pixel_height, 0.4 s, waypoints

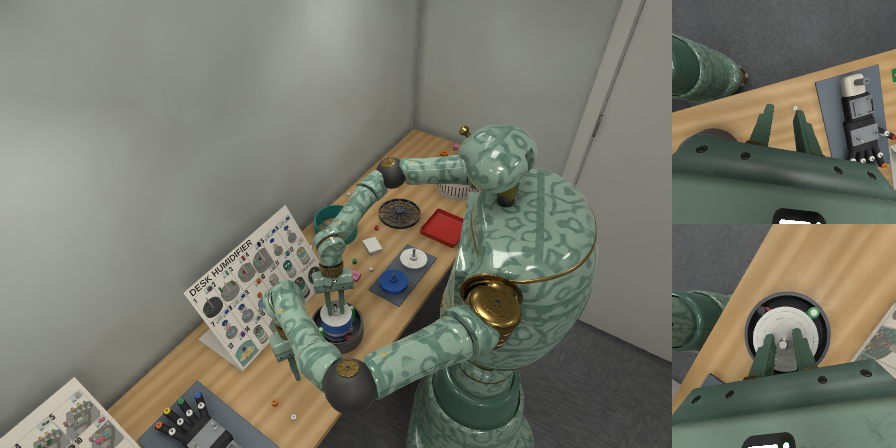R -66 1135 818, 4 92 -39, -99 -3 -15, 25. L -136 1037 571, 14 94 -31, -91 -1 -42, 28. Base. Camera 1251, -4 69 72, 100 6 0

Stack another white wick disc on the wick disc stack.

R335314091500500500475 L304370214 B500500500
